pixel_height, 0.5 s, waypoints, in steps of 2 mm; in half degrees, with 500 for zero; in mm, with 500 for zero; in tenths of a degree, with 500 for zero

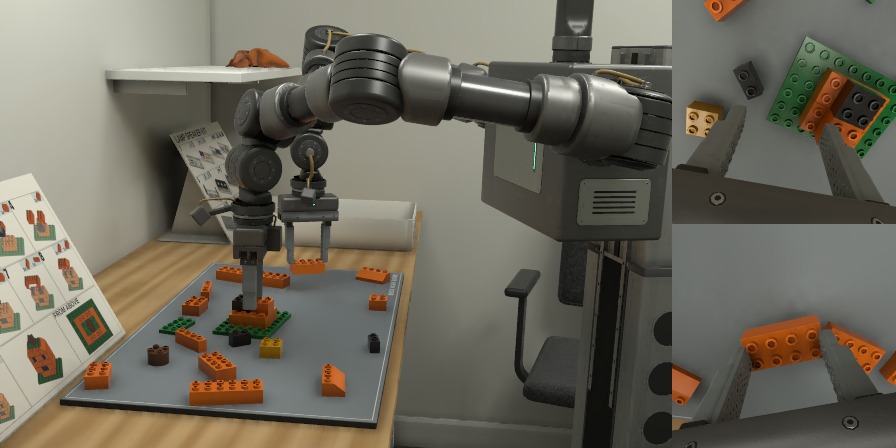R -48 387 1562, 0 100 0, -97 0 -26, 57. L -126 383 1275, 0 100 0, 4 0 100, 62. Base. Camera 1242, 0 20 98, 100 -2 0

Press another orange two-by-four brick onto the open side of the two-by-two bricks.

R274262438500541500490 L220334421500441499500 B500500500
